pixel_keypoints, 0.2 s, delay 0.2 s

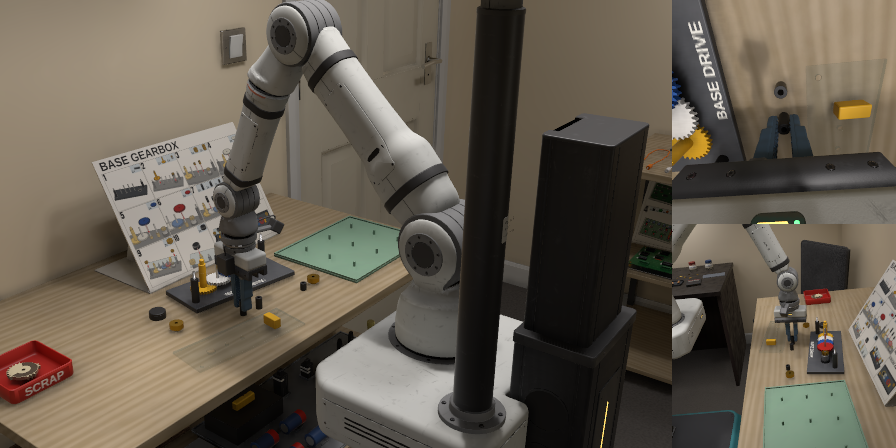R -186 157 1547, 1 93 37, 69 26 -68, 13. Base. Camera 1511, 0 -93 -37

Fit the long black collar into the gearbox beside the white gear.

R400521504401601501407606507 B500500500
